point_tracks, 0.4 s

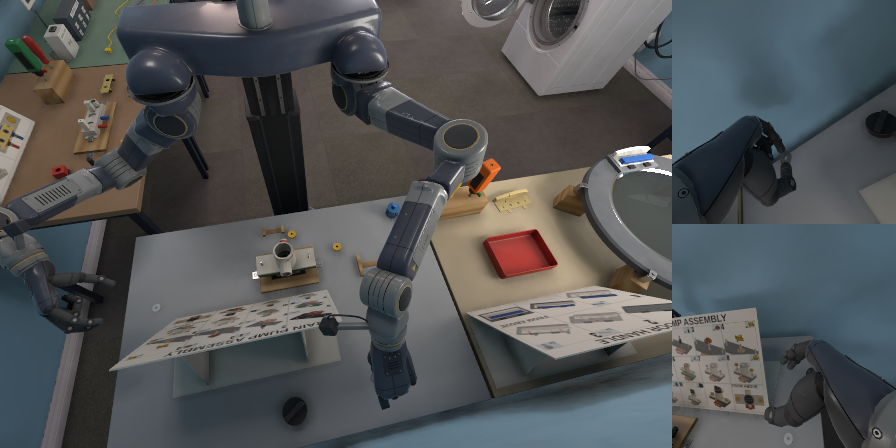R -506 169 652, 71 33 62, 4 86 -50, 68, tips 15 5 125, 24 88 125, 6 88 125, -10 40 66, -22 39 59. L 84 313 615, -3 50 86, -20 -85 49, 8, tips 17 -30 107, 18 -62 108, 6 -45 65, -10 -42 57, -22 -41 52. Base. Camera 863, 3 -50 -86
0: (25.4, 290.7, 0.577)
1: (107.3, 281.7, 0.674)
2: (92.8, 322.5, 0.630)
3: (0.015, 0.005, 0.125)
4: (0.024, 0.088, 0.125)
5: (0.006, 0.088, 0.125)
6: (-0.010, 0.040, 0.066)
7: (-0.022, 0.039, 0.059)
10: (386.7, 372.7, 0.511)
11: (374.3, 369.6, 0.622)
12: (377.9, 384.6, 0.608)
13: (0.017, -0.030, 0.107)
14: (0.018, -0.062, 0.108)
15: (0.006, -0.045, 0.065)
16: (-0.010, -0.042, 0.057)
17: (-0.022, -0.041, 0.052)
base: (0.000, 0.000, 0.000)

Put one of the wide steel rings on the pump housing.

0: (25.3, 291.9, 0.577)
1: (107.3, 282.7, 0.674)
2: (92.7, 323.7, 0.630)
4: (0.024, 0.089, 0.126)
7: (-0.022, 0.040, 0.059)
10: (386.6, 374.1, 0.511)
11: (374.7, 372.8, 0.620)
12: (377.3, 383.6, 0.610)
13: (0.018, -0.034, 0.105)
14: (0.019, -0.057, 0.106)
17: (-0.021, -0.040, 0.053)
base: (-0.029, 0.004, 0.000)
